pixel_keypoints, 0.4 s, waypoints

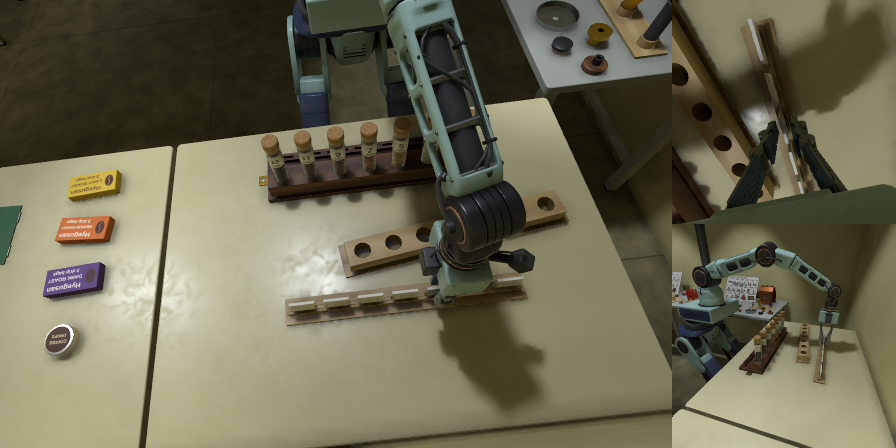R 185 112 679, 8 43 90, 9 89 -44, 23. Base. Camera 728, -8 -44 -90

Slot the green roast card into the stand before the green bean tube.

R616559500601585493604602507 B500500500
